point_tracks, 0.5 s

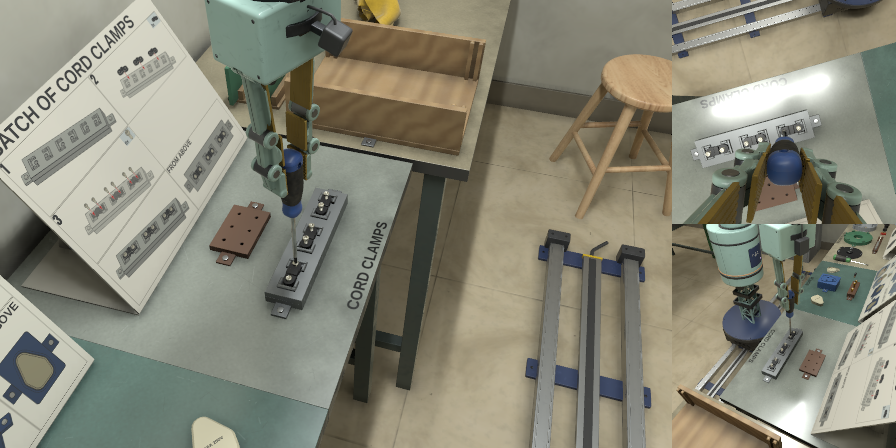R -61 -70 789, 0 70 71, -65 54 -53, 32. Camera 726, 0 -70 -71
0: (280.1, 84.9, 0.703)
1: (300.2, 156.9, 0.803)
2: (271.5, 177.4, 0.775)

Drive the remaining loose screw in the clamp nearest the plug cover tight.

0: (279.6, 80.1, 0.697)
1: (288.7, 158.3, 0.789)
2: (281.8, 167.9, 0.776)
